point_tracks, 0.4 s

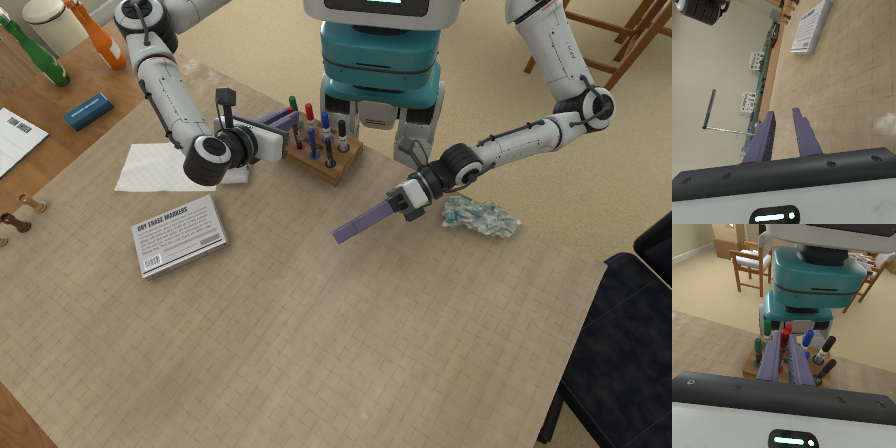R -99 -228 747, 39 -50 77, 91 35 -23, 12. L 10 20 678, -86 51 9, 5 -8 100, 29. Camera 1598, -7 -43 -90
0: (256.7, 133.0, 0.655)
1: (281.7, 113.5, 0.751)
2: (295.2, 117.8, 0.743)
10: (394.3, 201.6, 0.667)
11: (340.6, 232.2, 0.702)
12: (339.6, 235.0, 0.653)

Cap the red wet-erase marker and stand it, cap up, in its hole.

0: (258.2, 137.1, 0.665)
1: (285.3, 118.2, 0.760)
2: (293.4, 120.8, 0.756)
10: (394.3, 201.6, 0.667)
11: (340.5, 232.2, 0.702)
12: (339.5, 235.0, 0.653)
